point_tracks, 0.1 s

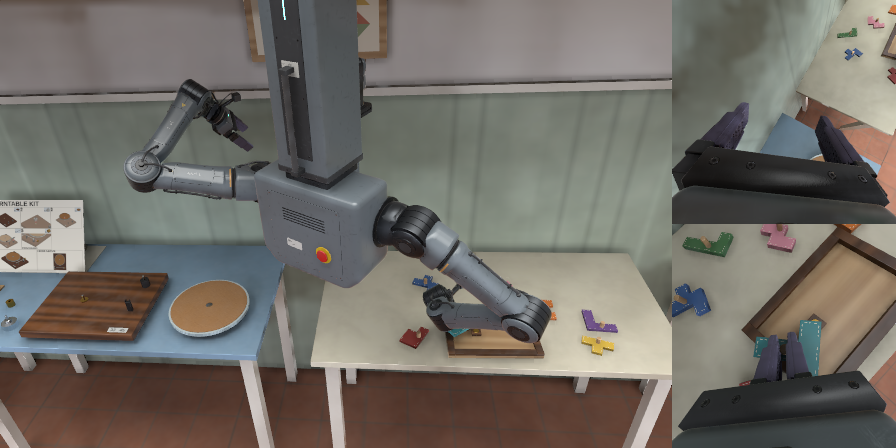R 400 304 1764, 46 39 80, 73 34 -59, 13. L -310 -298 1820, 56 40 73, 27 74 -62, 94. Base. Camera 1333, -6 -83 -55
0: (444.7, 305.1, 1.668)
1: (451.3, 312.5, 1.773)
2: (459.8, 316.8, 1.754)
10: (219.4, 116.9, 1.733)
11: (247.3, 146.9, 1.785)
12: (241.7, 125.7, 1.855)
base: (0.000, 0.000, 0.000)

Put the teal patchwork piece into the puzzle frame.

0: (452.9, 305.2, 1.666)
1: (463.8, 314.8, 1.761)
2: (468.6, 318.0, 1.747)
